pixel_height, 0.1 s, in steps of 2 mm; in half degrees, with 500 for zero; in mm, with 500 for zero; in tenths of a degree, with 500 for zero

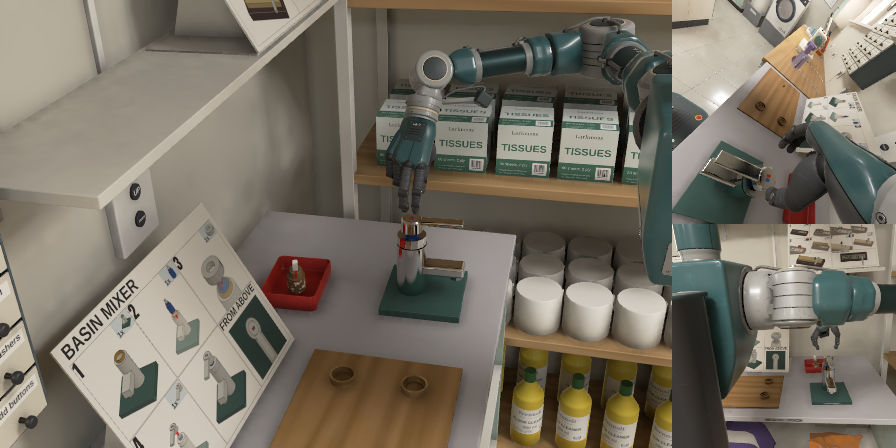R 114 654 1269, -6 100 2, -35 0 -94, 59, tips 15 9 124, 25 82 125, 6 84 125, -10 41 60, -22 41 54. Base. Camera 1753, -2 48 87, 100 5 0

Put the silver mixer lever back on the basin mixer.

R421186565503530514517t500492500i499510500m500509500r500499505l501498504 B500500500
